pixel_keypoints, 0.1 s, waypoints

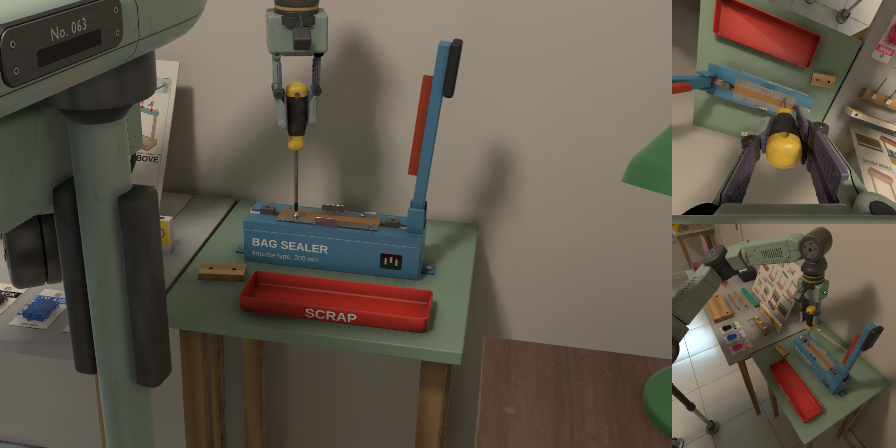R -58 -166 1308, -2 90 43, -99 4 -13, 30. Base. Camera 642, 3 -91 -41

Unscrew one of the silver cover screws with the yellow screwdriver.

R458211500465333495453330505 B500500500
